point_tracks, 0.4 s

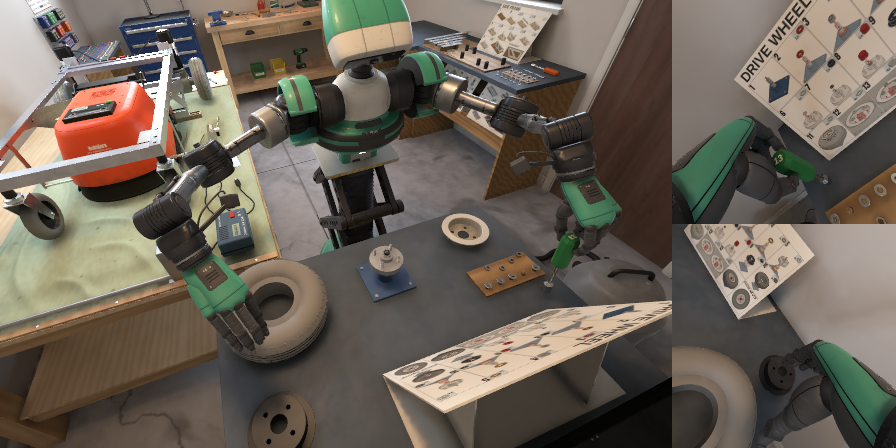R -167 165 571, 7 72 69, 73 43 -53, 96, tips 15 -10 124, 21 99 126, 4 104 126, -12 104 122, -28 102 103. L 472 38 633, 20 69 69, -25 -65 72, 14, tips 15 -27 125, 15 -69 125, 7 -43 71, -10 -40 63, -21 -40 57. Base. Camera 690, -7 -72 -69
0: (222.5, 273.4, 0.489)
1: (226.1, 295.9, 0.602)
2: (262.8, 333.4, 0.540)
3: (0.015, -0.010, 0.124)
4: (0.021, 0.099, 0.126)
5: (0.004, 0.104, 0.126)
6: (-0.012, 0.104, 0.122)
7: (-0.028, 0.102, 0.103)
10: (590.8, 197.5, 0.550)
11: (562.4, 236.2, 0.645)
12: (575.8, 248.0, 0.621)
13: (0.015, -0.027, 0.125)
14: (0.015, -0.069, 0.125)
15: (0.007, -0.043, 0.071)
16: (-0.010, -0.040, 0.063)
17: (-0.021, -0.040, 0.057)
base: (0.000, 0.000, 0.000)

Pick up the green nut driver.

0: (222.6, 273.0, 0.489)
1: (226.2, 295.7, 0.602)
2: (262.9, 333.1, 0.540)
3: (0.015, -0.010, 0.123)
4: (0.021, 0.103, 0.125)
10: (602.9, 188.1, 0.541)
11: (566.3, 231.6, 0.634)
12: (578.5, 242.0, 0.612)
13: (0.015, -0.029, 0.124)
14: (0.015, -0.066, 0.124)
15: (0.007, -0.043, 0.070)
